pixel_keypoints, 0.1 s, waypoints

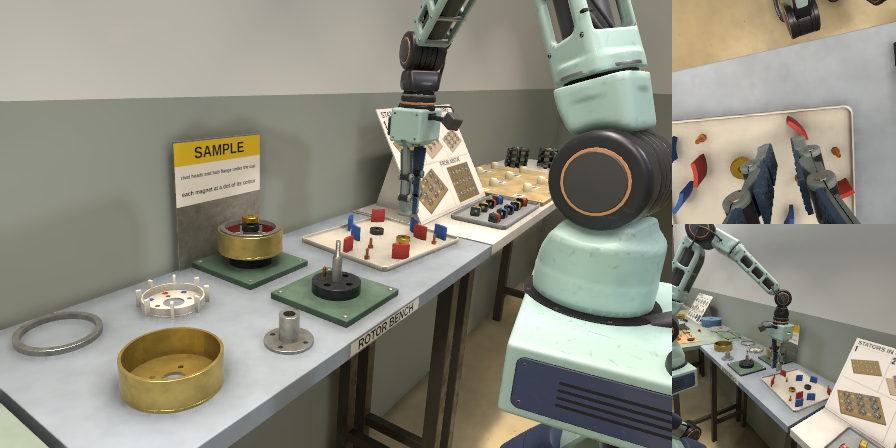R 141 -38 986, -4 96 29, -55 21 -81, 18. Base. Camera 358, 4 -96 -29

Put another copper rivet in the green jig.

R597386564595470562587476564 B500500500
